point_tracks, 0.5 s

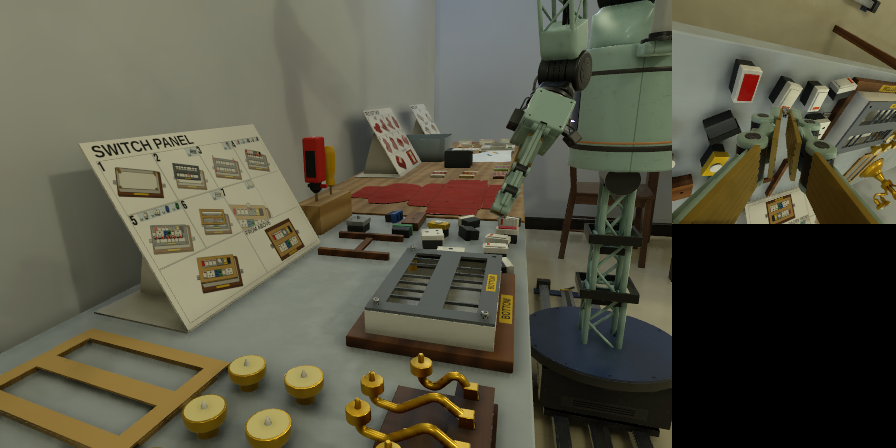R 339 -40 904, -47 86 -19, -11 -27 -96, 7. Base. Camera 304, -5 -96 -26
0: (524.8, 154.1, 0.927)
1: (500.2, 205.3, 0.917)
2: (503.6, 201.1, 0.891)
base: (0.000, 0.000, 0.000)

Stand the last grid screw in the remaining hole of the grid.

0: (516.0, 149.1, 0.864)
1: (502.8, 207.3, 0.843)
2: (496.6, 201.3, 0.828)
